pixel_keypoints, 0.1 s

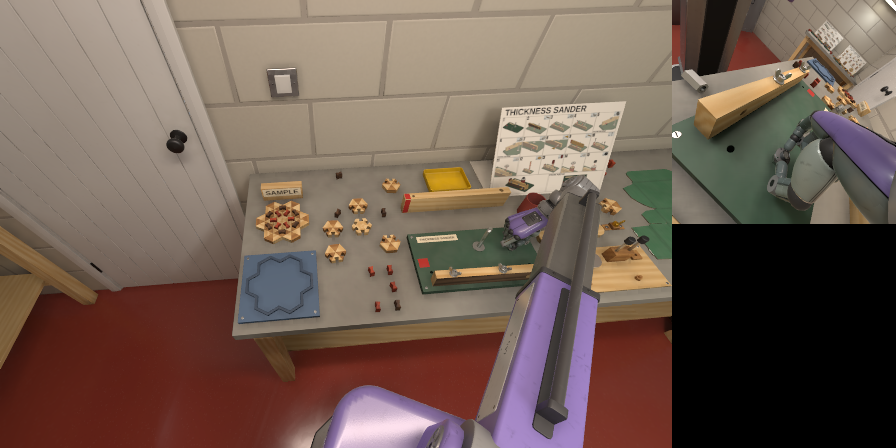R 540 69 955, 0 61 80, -97 21 -16, 2, tips 18 31 104, 18 64 104, 7 33 70, -8 28 65, -16 31 56. Base. Camera 831, 0 -60 -80

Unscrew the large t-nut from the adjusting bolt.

R692496501675532500671533501t500501500i500499500m500500500r500500498l501500501
